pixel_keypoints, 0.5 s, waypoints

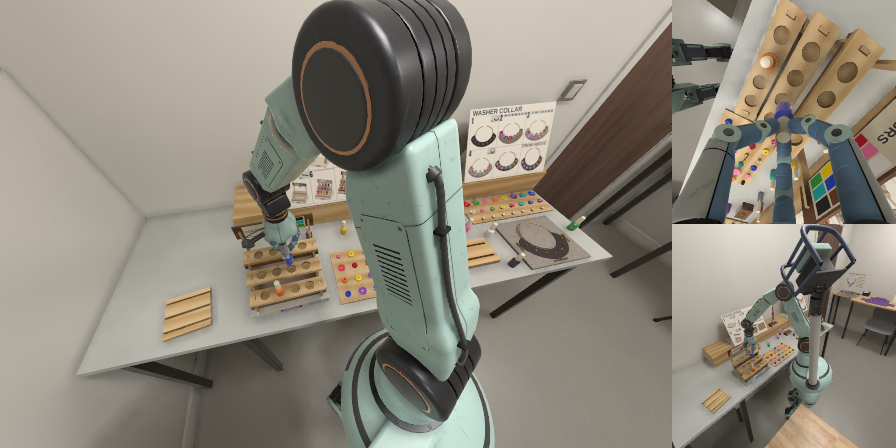R -147 76 661, -1 65 76, -24 -73 63, 12, tips 0 -14 145, 12 7 145, -11 7 145. Base. Head -43 49. Camera 1557, 0 -66 -75

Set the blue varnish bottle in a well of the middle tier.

R444508530451549532451541520t500506497i492495496m508496496 B500500500 E501500
